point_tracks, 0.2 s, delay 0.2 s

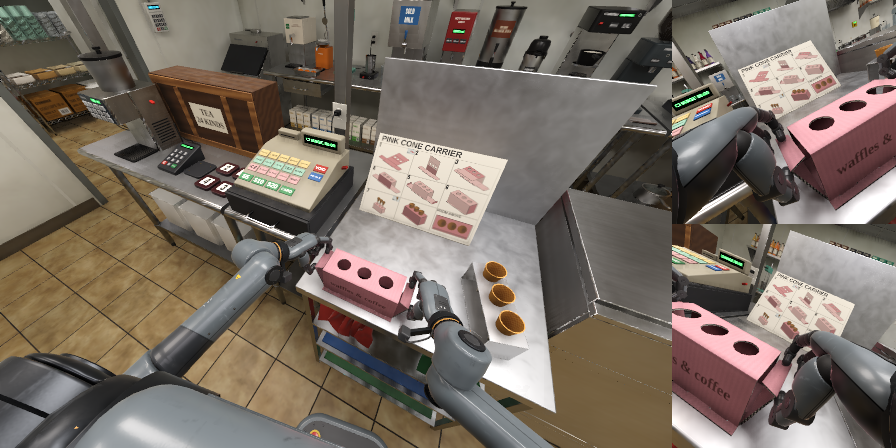R 198 193 616, -17 34 93, 32 -87 37, 23, tips 17 19 108, 26 74 109, 6 43 75, -13 40 67. L -43 105 702, 44 56 71, -53 79 -29, 23, tips 17 -19 107, 26 -74 109, 6 -44 75, -13 -41 66. Base. Camera 1530, 0 -70 -72
0: (436.4, 293.7, 0.505)
1: (408.8, 304.5, 0.608)
2: (412.0, 288.4, 0.624)
3: (0.017, 0.019, 0.108)
4: (0.026, 0.074, 0.109)
5: (0.006, 0.043, 0.075)
6: (-0.013, 0.040, 0.067)
10: (298.6, 237.7, 0.617)
11: (316.5, 264.3, 0.696)
12: (324.5, 252.2, 0.708)
13: (0.017, -0.019, 0.107)
14: (0.026, -0.074, 0.109)
15: (0.006, -0.044, 0.075)
16: (-0.013, -0.041, 0.066)
base: (0.000, 0.000, 0.000)

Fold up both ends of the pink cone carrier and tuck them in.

0: (431.9, 292.9, 0.507)
1: (405.1, 302.4, 0.612)
2: (408.9, 286.7, 0.627)
3: (0.018, 0.019, 0.108)
4: (0.026, 0.074, 0.110)
5: (0.006, 0.044, 0.074)
10: (301.6, 239.5, 0.613)
11: (319.7, 265.4, 0.693)
12: (327.2, 253.1, 0.705)
13: (0.018, -0.019, 0.107)
15: (0.006, -0.044, 0.074)
